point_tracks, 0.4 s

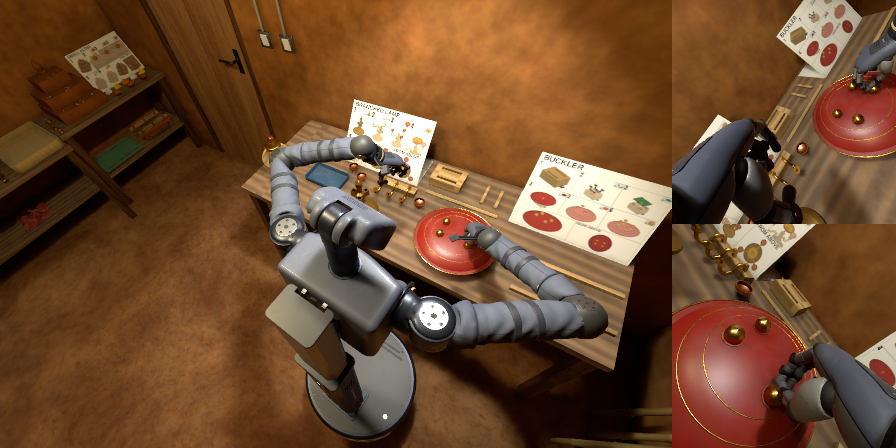R 495 70 1196, 12 55 82, 15 -83 53, 0, tips 19 54 116, 23 64 124, 6 64 124, -10 41 61, -22 40 56. L 205 -155 1148, 12 59 80, -89 42 -17, 29, tips 16 -17 107, 17 -77 108, 6 -44 74, -10 -40 66, -21 -39 60. Base. Camera 1165, -12 -59 -80
0: (475.5, 224.2, 1.097)
1: (468.1, 244.2, 1.190)
2: (467.7, 239.5, 1.201)
3: (0.019, 0.054, 0.116)
4: (0.023, 0.064, 0.124)
5: (0.006, 0.064, 0.124)
6: (-0.010, 0.041, 0.061)
7: (-0.022, 0.040, 0.056)
10: (392.9, 154.3, 1.052)
11: (386.4, 182.5, 1.143)
12: (398.1, 177.1, 1.152)
13: (0.016, -0.017, 0.107)
14: (0.017, -0.077, 0.108)
15: (0.006, -0.044, 0.074)
16: (-0.010, -0.040, 0.066)
17: (-0.021, -0.039, 0.060)
base: (0.000, 0.000, 0.000)

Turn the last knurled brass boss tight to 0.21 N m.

0: (475.8, 221.7, 1.096)
1: (469.4, 248.3, 1.172)
2: (467.4, 234.7, 1.208)
3: (0.015, 0.015, 0.125)
4: (0.024, 0.073, 0.126)
5: (0.006, 0.073, 0.126)
6: (-0.010, 0.041, 0.063)
7: (-0.022, 0.040, 0.058)
10: (393.3, 154.4, 1.052)
11: (386.7, 182.6, 1.144)
12: (398.4, 177.2, 1.153)
13: (0.016, -0.016, 0.107)
base: (0.000, 0.000, 0.001)
